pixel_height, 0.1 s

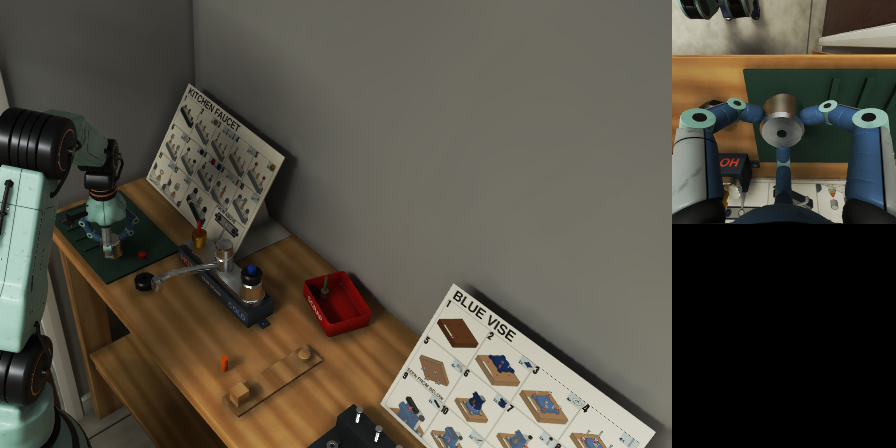R -420 1062 1151, 0 100 -1, -22 1 97, 42, tips 0 -31 134, 24 14 132, -25 13 132. Base. Camera 1125, 7 63 77, 99 -11 0

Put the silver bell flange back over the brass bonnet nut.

R115229107500500500485t500506497i491495496m509495496 B500500500
